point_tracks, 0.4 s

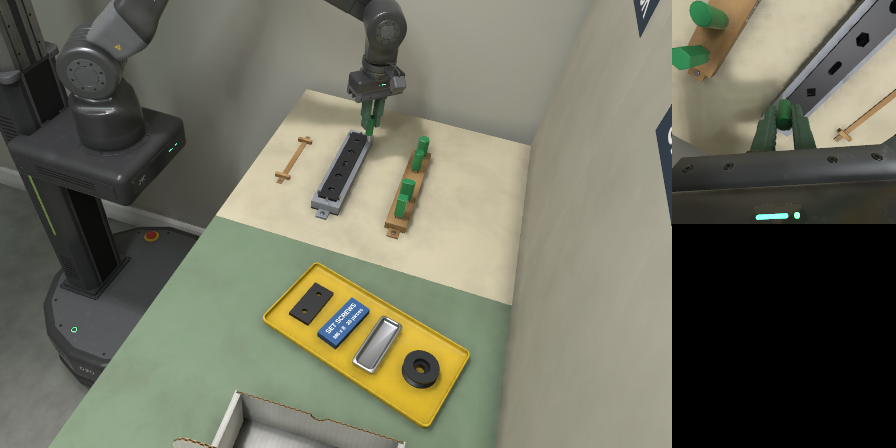R 76 -225 1169, -7 70 71, -89 27 -36, 16. Base. Camera 773, 8 -69 -72
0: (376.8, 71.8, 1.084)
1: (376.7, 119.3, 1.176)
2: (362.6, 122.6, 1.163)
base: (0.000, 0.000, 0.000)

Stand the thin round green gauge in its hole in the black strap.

0: (365.1, 67.6, 1.106)
1: (362.7, 115.1, 1.195)
2: (354.9, 116.9, 1.188)
